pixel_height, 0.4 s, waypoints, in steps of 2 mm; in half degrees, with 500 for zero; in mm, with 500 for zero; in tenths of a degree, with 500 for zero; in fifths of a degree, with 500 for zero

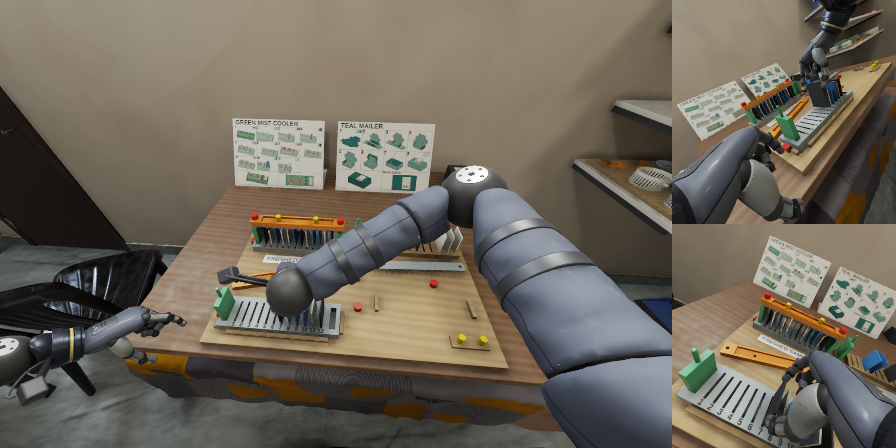R -132 505 321, -29 96 2, 8 0 100, 34, tips 16 13 124, 15 79 125, 6 45 63, -10 43 56, -22 42 51. L -378 555 239, 42 90 10, -52 32 -79, 47, tips 15 -4 124, 15 -88 126, 6 -43 74, -10 -40 66, -22 -39 59. Base. Head -10 41. Camera 1436, 0 66 75, 100 0 0

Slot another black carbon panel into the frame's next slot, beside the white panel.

R279296462502500500485t501512499i501489499m500500500r500500501l501500500 L166339441500500500501t500500500i500499500m500500499r500500500l500500500 B500500500
